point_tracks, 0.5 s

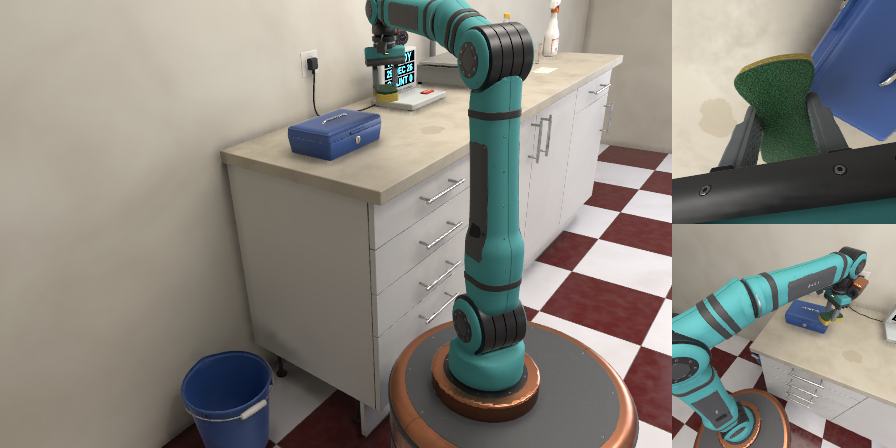R 147 -397 1592, 7 89 44, -100 9 -3, 41. Camera 1421, -6 -90 -44
0: (383.5, 46.1, 1.539)
1: (395.0, 87.5, 1.593)
2: (374.4, 89.2, 1.591)

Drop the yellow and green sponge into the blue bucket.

0: (331.7, 54.8, 1.462)
1: (345.0, 98.2, 1.515)
2: (323.9, 99.8, 1.513)
